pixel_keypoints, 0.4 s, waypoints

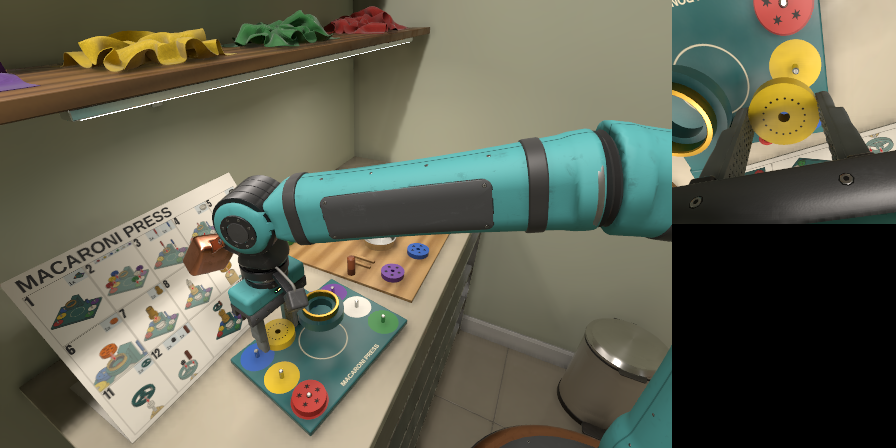R -96 177 566, 4 85 53, -63 44 -64, 53. Camera 559, -4 -85 -52

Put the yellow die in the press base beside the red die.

R433638546456691535430733543
